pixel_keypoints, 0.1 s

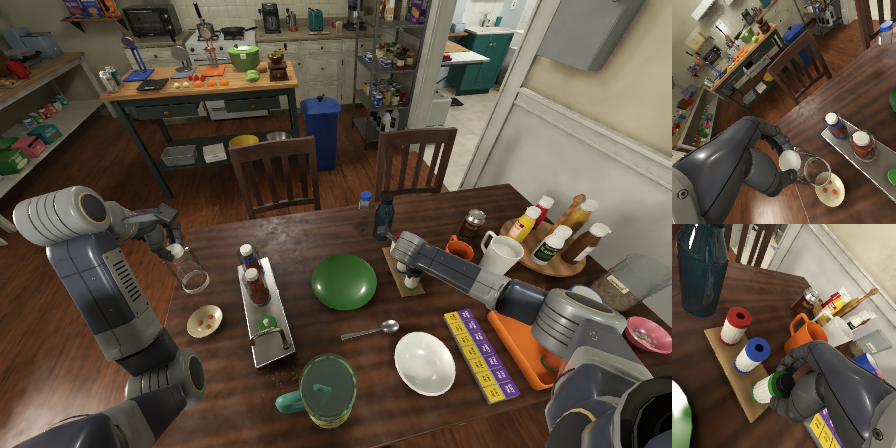R 246 143 810, 0 70 71, 76 -46 45, 34, tips 15 22 124, 24 70 125, 6 71 125, -10 40 62, -21 39 56. L -359 53 570, 0 70 71, 17 70 -69, 24, tips 15 -26 124, 25 -65 125, 7 -65 125, -10 -43 56, -22 -42 51. Base. Camera 778, 0 -70 -71

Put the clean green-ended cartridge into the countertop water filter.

R584524471571568477578557471t503531490i497482495m500484495r500500497l501501499 L307474499334543508338528490t507458480i496523490m499519490r500501500l501501501 B500500500
